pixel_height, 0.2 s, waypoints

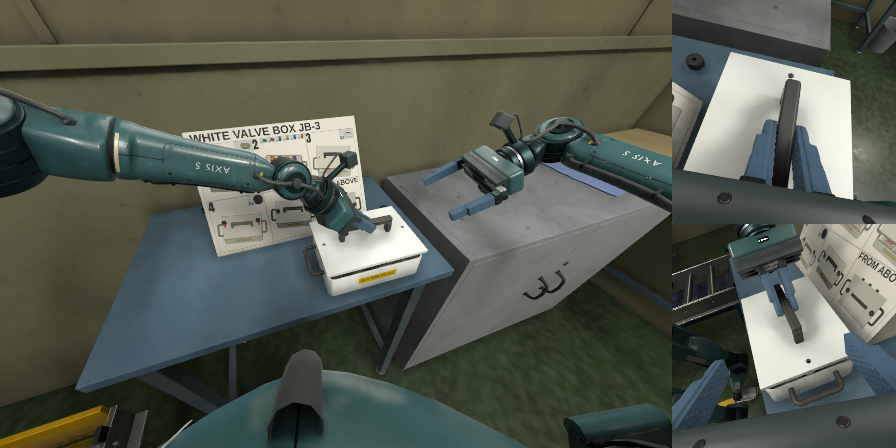R 214 256 380, -86 50 -10, -12 0 99, 110. L 69 325 370, 70 67 22, 30 0 -95, 16. Base. Head -7 41. Camera 445, 0 66 75, 100 0 0

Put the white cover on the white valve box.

R440194189 L366224117500500500484 B500500500 E499500
